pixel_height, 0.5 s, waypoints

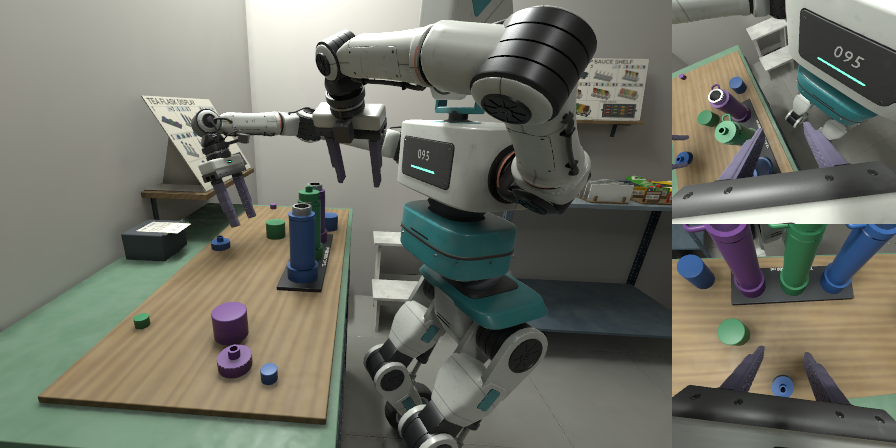R -248 288 849, 32 94 -9, -28 0 -96, 72. L 53 143 708, 19 86 48, 92 1 -39, 72. Base. Camera 394, 1 33 94, 100 -2 0

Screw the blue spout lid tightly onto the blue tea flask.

R218226073508485537500 L325211194530406500500 B500500500
